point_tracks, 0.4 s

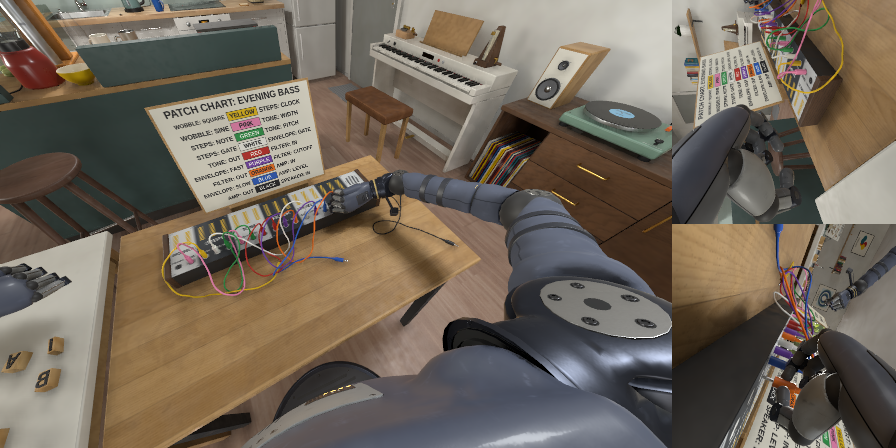R -15 -79 735, -76 -18 62, -57 64 -52, 1, tips 18 35 106, 19 56 107, 7 45 63, -10 43 55, -22 42 51. L -579 128 448, -38 -3 93, -84 42 -33, 11, tips 17 -28 106, 17 -65 108, 6 -44 74, -10 -40 66, -22 -40 60. Base. Camera 605, 0 -63 -78
0: (360.9, 203.4, 0.660)
1: (332.2, 197.0, 0.740)
2: (328.5, 200.7, 0.729)
3: (0.018, 0.035, 0.106)
4: (0.019, 0.056, 0.107)
5: (0.007, 0.045, 0.063)
6: (-0.010, 0.043, 0.055)
7: (-0.022, 0.042, 0.051)
10: (-19.9, 310.1, 0.337)
11: (35.5, 291.0, 0.443)
12: (55.3, 283.0, 0.453)
13: (0.017, -0.028, 0.106)
14: (0.017, -0.065, 0.108)
15: (0.006, -0.044, 0.074)
16: (-0.010, -0.040, 0.066)
17: (-0.022, -0.040, 0.060)
base: (0.000, 0.000, 0.000)

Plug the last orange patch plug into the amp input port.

0: (360.8, 204.4, 0.663)
1: (332.2, 198.0, 0.743)
2: (328.6, 201.6, 0.733)
3: (0.019, 0.042, 0.103)
4: (0.020, 0.049, 0.103)
6: (-0.010, 0.043, 0.056)
10: (-19.9, 310.2, 0.337)
11: (35.4, 291.2, 0.443)
12: (55.3, 283.0, 0.453)
13: (0.018, -0.028, 0.107)
